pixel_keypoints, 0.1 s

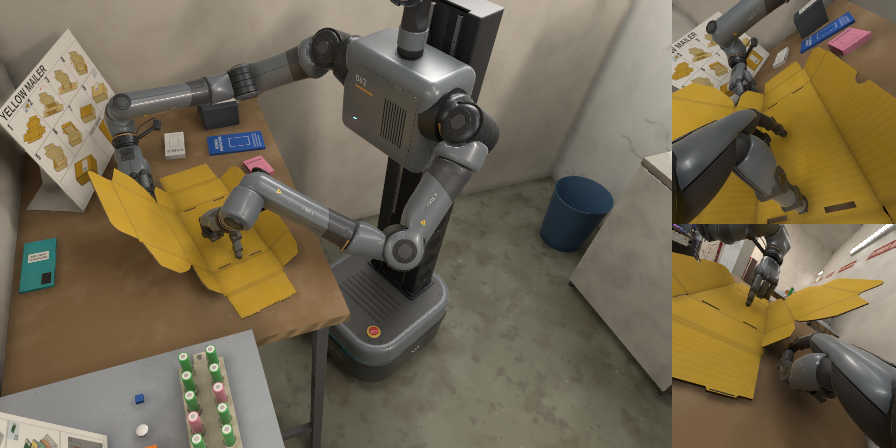R -507 -77 1350, 13 85 51, 29 46 -84, 0, tips 35 78 95, 29 110 120, 6 40 65, -13 37 60. L -271 42 1224, -7 69 72, 72 53 -44, 60, tips 15 6 123, 28 -98 125, 6 -44 75, -13 -41 67. Base. Camera 1743, 5 -69 -72

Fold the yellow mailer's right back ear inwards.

R298395499314453501314457501t500500500i500500501m500500500r500500501 L383477505396540508381518503t506497501i500504501m500500500r500500500 B500500500
